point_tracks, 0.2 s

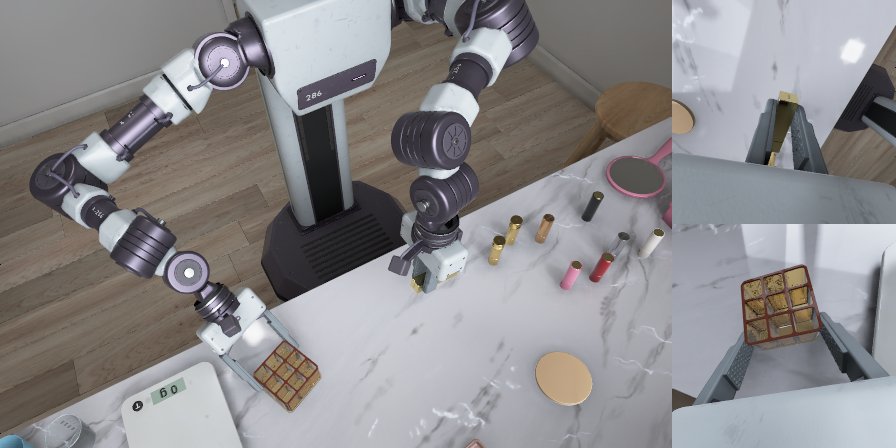R -107 247 893, 62 74 24, -63 66 -41, 83. L 149 103 870, 1 66 75, -49 -66 57, 20. Camera 880, -9 -58 -81
0: (227.8, 316.0, 0.864)
1: (293.4, 341.6, 0.914)
2: (253.7, 387.1, 0.872)
10: (432.3, 238.6, 0.779)
11: (415.8, 274.8, 0.881)
12: (429.4, 291.6, 0.859)

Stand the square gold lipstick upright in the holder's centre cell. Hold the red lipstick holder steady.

0: (228.0, 316.2, 0.864)
1: (292.6, 342.9, 0.914)
2: (254.7, 386.2, 0.873)
10: (425.4, 237.2, 0.775)
11: (401.9, 281.4, 0.865)
12: (413.5, 294.7, 0.846)
